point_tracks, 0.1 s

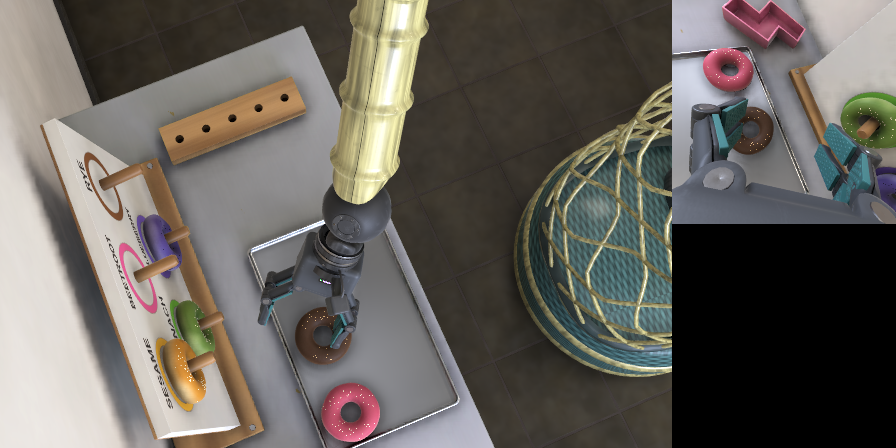R -48 136 1322, -32 68 66, -94 -32 -13, 95. Camera 1428, 0 -25 -97
0: (327.9, 264.4, 1.242)
1: (339.2, 331.8, 1.329)
2: (262.5, 306.7, 1.315)

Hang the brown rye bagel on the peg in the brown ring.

0: (331.1, 273.1, 1.252)
1: (345.4, 344.0, 1.331)
2: (270.8, 313.1, 1.333)
